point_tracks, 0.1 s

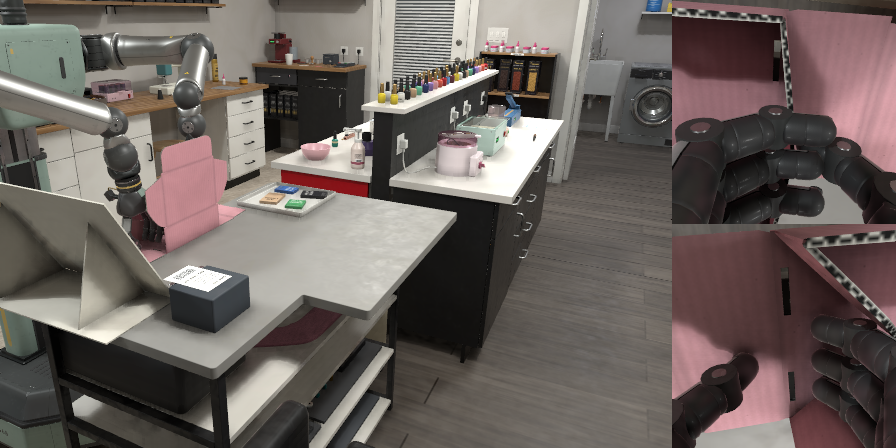R -495 43 1434, 8 88 46, 41 -45 79, 33, tips 0 -26 144, 23 25 146, 0 25 146, -23 25 146. L -398 -55 1620, 0 94 35, 44 -31 84, 0, tips 0 17 142, 23 16 121, 0 14 123, -23 17 119. Base. Camera 588, 1 -93 -36
0: (131.6, 197.4, 1.379)
1: (136.1, 244.5, 1.413)
2: (150.2, 234.7, 1.455)
3: (0.000, -0.026, 0.144)
4: (0.023, 0.025, 0.146)
5: (0.000, 0.025, 0.146)
6: (-0.023, 0.025, 0.146)
10: (194.7, 163.9, 1.578)
11: (200.6, 203.1, 1.628)
12: (196.2, 205.1, 1.611)
13: (0.000, 0.017, 0.142)
14: (0.023, 0.016, 0.121)
15: (0.000, 0.014, 0.123)
16: (-0.023, 0.017, 0.119)
base: (0.000, 0.000, 0.000)

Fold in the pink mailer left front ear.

0: (131.9, 197.7, 1.378)
1: (135.6, 245.2, 1.411)
2: (151.0, 234.5, 1.457)
3: (0.000, -0.029, 0.145)
4: (0.023, 0.030, 0.147)
5: (0.000, 0.027, 0.147)
6: (-0.023, 0.030, 0.147)
10: (195.4, 167.1, 1.582)
11: (201.0, 206.0, 1.633)
12: (196.6, 208.0, 1.616)
13: (0.000, 0.012, 0.140)
14: (0.023, 0.011, 0.127)
15: (0.000, 0.015, 0.123)
16: (-0.023, 0.011, 0.126)
